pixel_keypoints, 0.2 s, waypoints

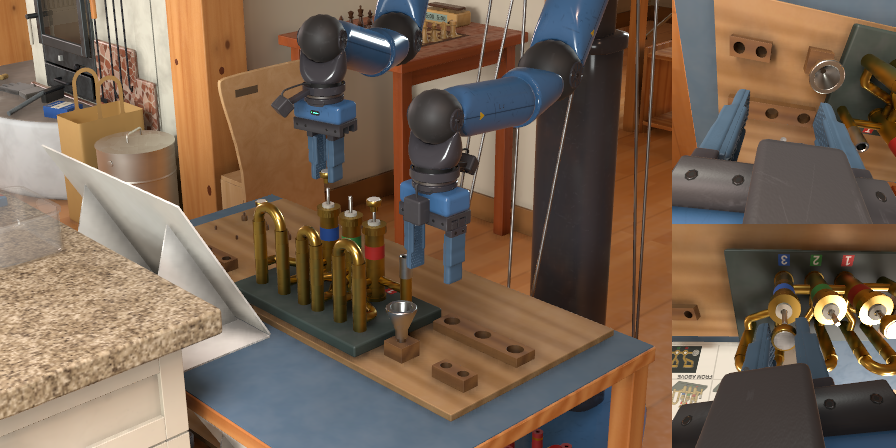R -14 -86 1841, 3 93 37, 79 21 -58, 23. L 141 60 1606, 2 93 37, -65 -26 71, 64. Base. Camera 829, -3 -93 -37

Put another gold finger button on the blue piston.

R488320500485424497495427504 L597444500 B500500500
